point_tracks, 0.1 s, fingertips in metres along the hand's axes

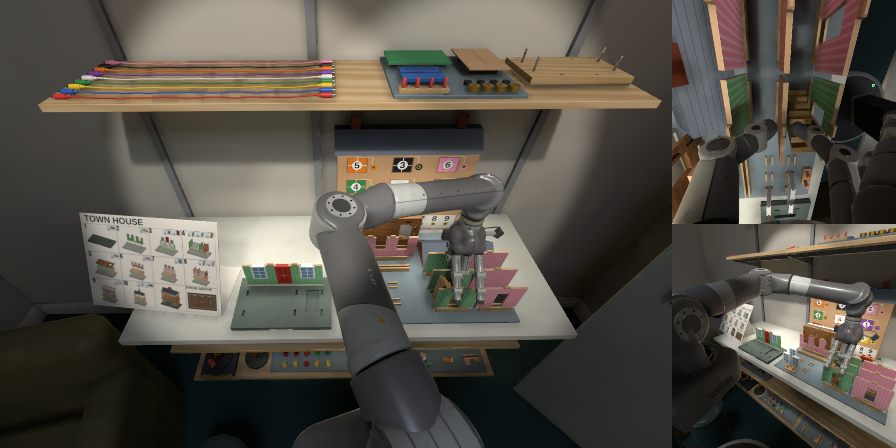R 357 134 951, 0 77 63, 1 63 -77, 18, tips 0 -21 176, 30 124 157, 0 20 178, -30 123 159. Base. Camera 890, 0 -72 -70
0: (463.7, 237.9, 0.875)
1: (451.4, 262.9, 0.965)
2: (455.2, 272.2, 0.936)
3 thumb: (0.000, -0.021, 0.176)
4 index: (0.030, 0.124, 0.157)
5 middle: (0.000, 0.020, 0.178)
6 ring: (-0.030, 0.123, 0.159)
base: (0.000, 0.000, 0.000)

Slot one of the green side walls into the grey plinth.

0: (462.8, 240.4, 0.881)
1: (450.7, 265.0, 0.971)
2: (454.5, 274.3, 0.942)
3 thumb: (0.000, -0.022, 0.176)
4 index: (0.030, 0.125, 0.157)
5 middle: (0.000, 0.019, 0.178)
6 ring: (-0.030, 0.125, 0.157)
